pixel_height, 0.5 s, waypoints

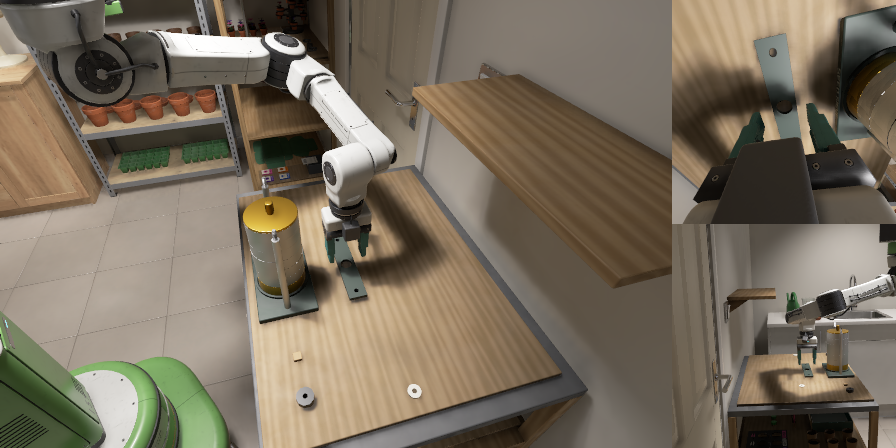R 13 591 556, 0 100 -1, -97 0 -25, 62. Base. Camera 658, -1 67 74, 100 2 0

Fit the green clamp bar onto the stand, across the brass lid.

R346262030500500501500 B500500500
